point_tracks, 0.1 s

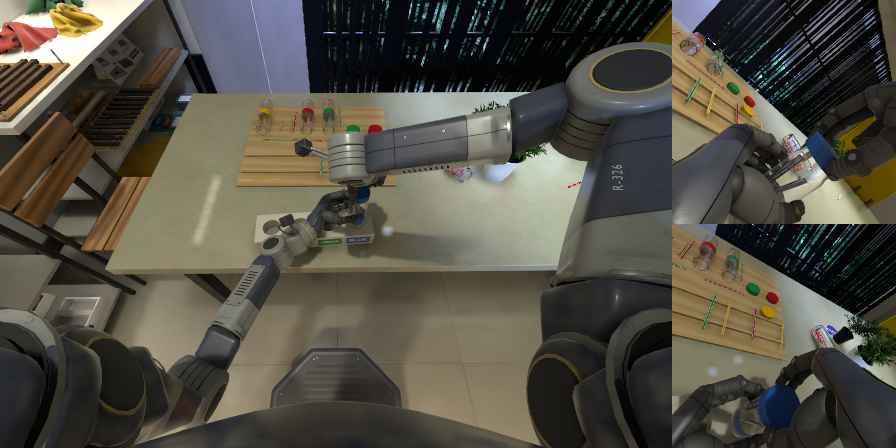R 55 -79 626, -1 53 85, 44 -76 48, 44, tips 15 17 124, 24 75 125, 6 77 125, -10 43 56, -22 42 51. L 56 -45 680, 100 -5 4, 7 85 -51, 40, tips 16 -18 124, 21 -73 125, 5 -73 125, -12 -74 121, -28 -88 110. Base. Head 0 57. Camera 669, 0 -54 -84
0: (362.6, 152.2, 0.524)
1: (352.3, 199.7, 0.610)
2: (362.8, 181.1, 0.641)
3: (0.015, 0.017, 0.124)
4: (0.024, 0.075, 0.125)
5: (0.006, 0.077, 0.125)
6: (-0.010, 0.043, 0.056)
7: (-0.022, 0.042, 0.051)
10: (310.5, 208.2, 0.675)
11: (357.5, 215.5, 0.665)
12: (355.0, 196.8, 0.696)
13: (0.016, -0.018, 0.124)
14: (0.021, -0.073, 0.125)
15: (0.005, -0.073, 0.125)
16: (-0.012, -0.074, 0.121)
17: (-0.028, -0.088, 0.110)
base: (0.000, 0.000, 0.000)
head: (0.000, 0.999)

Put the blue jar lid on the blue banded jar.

0: (361.7, 152.8, 0.525)
1: (350.2, 196.3, 0.617)
2: (364.6, 185.7, 0.635)
3: (0.018, 0.036, 0.121)
4: (0.023, 0.065, 0.123)
5: (0.006, 0.066, 0.122)
6: (-0.011, 0.042, 0.056)
7: (-0.021, 0.041, 0.051)
10: (310.5, 208.4, 0.676)
11: (357.1, 213.3, 0.671)
12: (355.2, 199.2, 0.694)
13: (0.014, -0.055, 0.112)
14: (0.021, -0.052, 0.119)
15: (0.004, -0.063, 0.122)
16: (-0.012, -0.068, 0.120)
17: (-0.028, -0.089, 0.110)
head: (-0.001, 0.997)
